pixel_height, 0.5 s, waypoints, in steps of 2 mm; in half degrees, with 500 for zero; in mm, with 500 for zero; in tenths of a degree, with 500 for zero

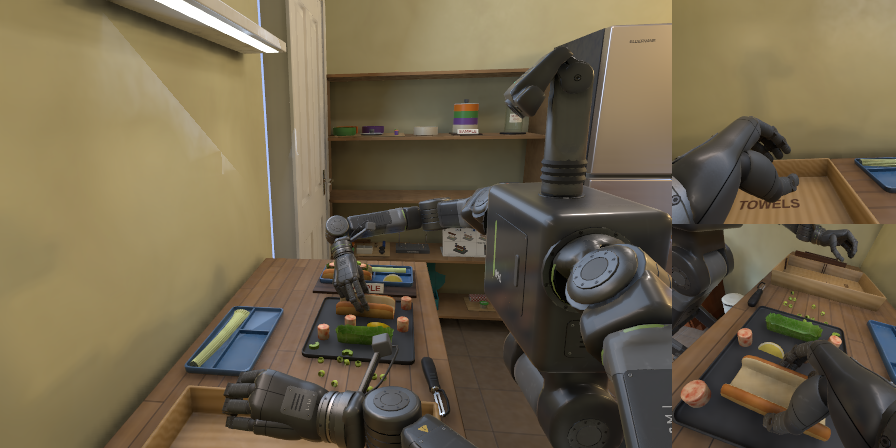R 72 504 1063, 43 90 -9, -20 0 -98, 66, tips 15 5 124, 24 86 125, 6 86 125, -10 40 65, -22 39 58. L -125 401 525, -55 57 61, 80 58 18, 29, tips 15 -25 125, 21 -69 126, 4 -69 125, -12 -70 121, -27 -72 109. Base. Camera 1404, 0 26 97, 100 2 0

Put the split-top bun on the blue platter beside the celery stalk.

R359288470500509500482t500507500i500495500m500495499r500500494l500501495 L255397502500500500501t500500500i500500500m500500500r500501500l500500500
